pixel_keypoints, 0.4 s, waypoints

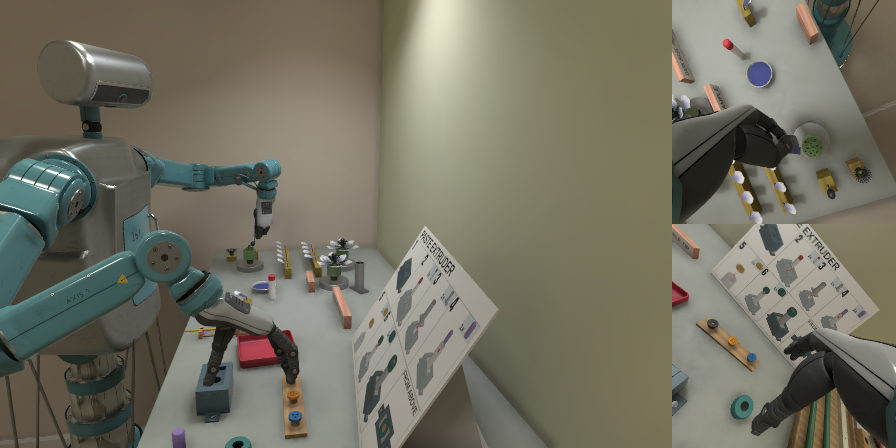R -128 224 641, -1 97 22, 99 -3 17, 96, tips 15 -12 123, 21 106 124, 4 106 125. L -265 21 1457, -34 51 79, -29 -86 43, 0, tips 21 -58 117, 20 -68 126, 5 -35 77. Base. Camera 1356, 1 -97 -22

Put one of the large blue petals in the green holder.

R411610500 L429488510418512505419520505t500498499i500504499m500501500 B500500500
